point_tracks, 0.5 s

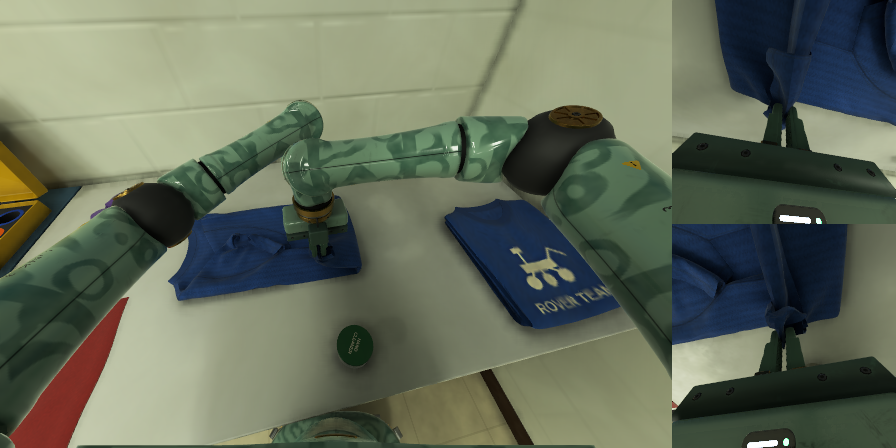R -37 56 483, 0 66 75, 98 -15 14, 7. L -77 -99 619, -5 46 88, -98 16 -14, 8. Base. Head 0 49. Camera 1301, 0 -66 -75
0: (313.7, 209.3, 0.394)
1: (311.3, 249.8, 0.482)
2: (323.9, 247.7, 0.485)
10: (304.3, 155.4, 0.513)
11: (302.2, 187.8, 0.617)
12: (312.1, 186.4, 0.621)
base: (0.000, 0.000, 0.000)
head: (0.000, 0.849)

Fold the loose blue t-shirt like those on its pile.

0: (313.3, 209.3, 0.394)
1: (311.1, 249.8, 0.482)
2: (323.6, 247.6, 0.486)
10: (304.0, 155.5, 0.514)
11: (302.4, 187.8, 0.618)
12: (311.4, 186.5, 0.622)
base: (-0.026, 0.123, -0.002)
head: (-0.002, 0.849)
